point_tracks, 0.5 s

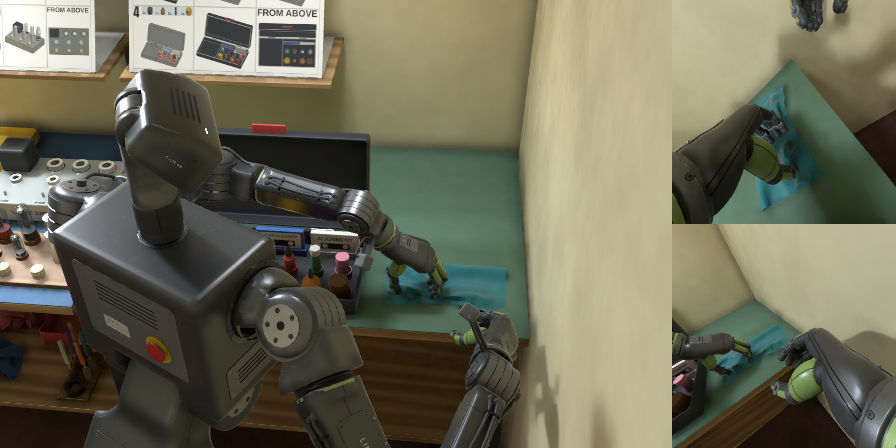R 228 182 1421, -43 2 90, 83 -38 41, 32, tips 15 23 124, 21 71 125, 4 71 125, -13 71 121, -28 73 109. L 156 131 1599, 8 72 69, -99 -3 14, 52, tips 12 -12 124, 20 -79 125, 4 -79 125, -12 -73 122, -28 -76 109. Base. Camera 1953, -4 -77 -63
0: (508.9, 334.4, 1.313)
1: (454.2, 334.1, 1.410)
2: (477.1, 321.0, 1.431)
3: (0.015, 0.023, 0.124)
4: (0.021, 0.071, 0.125)
5: (0.004, 0.071, 0.125)
6: (-0.013, 0.071, 0.121)
7: (-0.028, 0.073, 0.109)
10: (414.2, 247.1, 1.516)
11: (396.5, 289.0, 1.604)
12: (433.1, 290.5, 1.594)
13: (0.012, -0.012, 0.124)
14: (0.020, -0.079, 0.125)
15: (0.004, -0.079, 0.125)
16: (-0.012, -0.073, 0.122)
17: (-0.028, -0.076, 0.109)
base: (0.000, 0.000, 0.000)

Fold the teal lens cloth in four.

0: (508.9, 334.4, 1.313)
1: (454.3, 334.1, 1.410)
2: (477.1, 321.0, 1.431)
4: (0.021, 0.070, 0.125)
6: (-0.013, 0.070, 0.121)
7: (-0.028, 0.072, 0.109)
10: (414.0, 242.5, 1.511)
11: (392.8, 285.1, 1.599)
12: (435.3, 287.0, 1.588)
13: (0.015, -0.006, 0.124)
14: (0.021, -0.087, 0.125)
15: (0.004, -0.087, 0.125)
16: (-0.012, -0.087, 0.122)
17: (-0.028, -0.089, 0.110)
